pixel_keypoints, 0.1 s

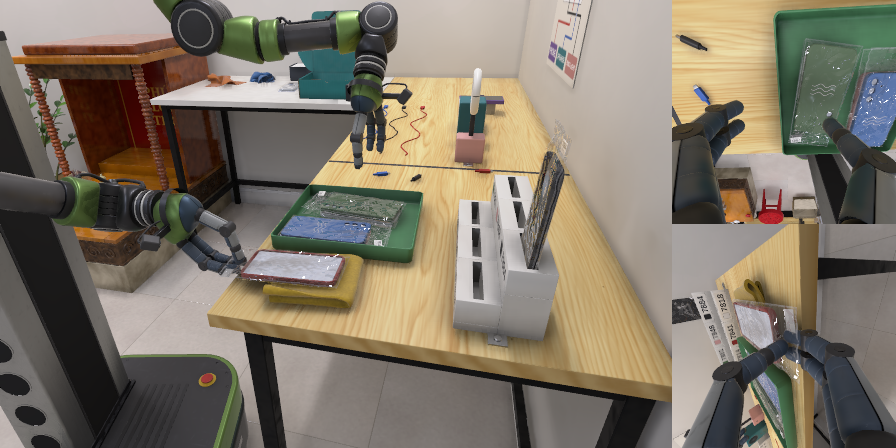R -161 57 707, 81 59 7, -53 67 53, 0, tips 0 -4 143, 12 8 147, -12 8 147. L 64 -146 885, 3 88 47, -38 45 -81, 87, tips 0 53 145, 12 -52 147, -12 -52 147. Base. Camera 1203, -4 -88 -47

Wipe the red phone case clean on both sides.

R324496471389557472384568473t500525484i500477487m500476487 L530302498521405498538380498t500500500i500500500m500500500 B500500500
